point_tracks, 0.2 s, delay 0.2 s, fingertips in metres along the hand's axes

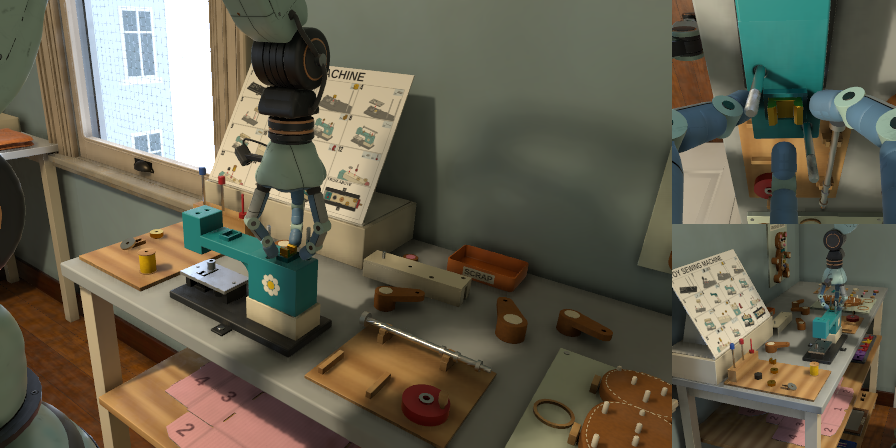R -63 30 728, -3 93 35, 91 -12 39, 36, tips 0 -27 147, 23 14 147, -21 12 146. Base. Camera 435, 5 -93 -37
0: (290.3, 160.6, 0.686)
1: (271.1, 246.8, 0.717)
2: (309.2, 241.4, 0.739)
3 thumb: (0.000, -0.027, 0.147)
4 index: (0.023, 0.014, 0.147)
5 middle: (-0.021, 0.012, 0.146)
base: (0.000, 0.000, 0.000)

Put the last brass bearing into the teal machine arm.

0: (290.5, 148.3, 0.680)
1: (270.5, 235.8, 0.711)
2: (310.1, 230.5, 0.733)
4 index: (0.024, 0.013, 0.147)
5 middle: (-0.023, 0.013, 0.146)
